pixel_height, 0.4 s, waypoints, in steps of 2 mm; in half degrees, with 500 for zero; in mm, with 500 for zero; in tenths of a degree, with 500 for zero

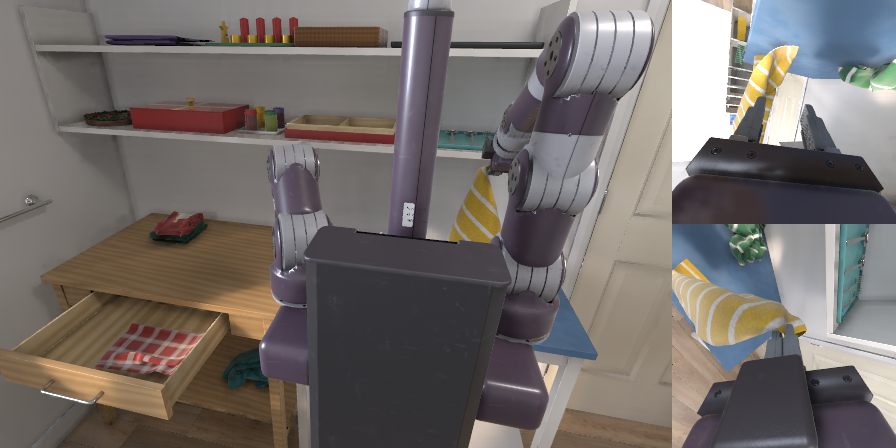R 391 254 877, 17 64 75, 18 -77 61, 5. L 78 598 958, 94 32 8, -8 0 100, 50. Base. Camera 1537, 0 42 91, 100 -1 0

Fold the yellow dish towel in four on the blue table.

R494168641500500500498 L359269469500500500500 B500500500
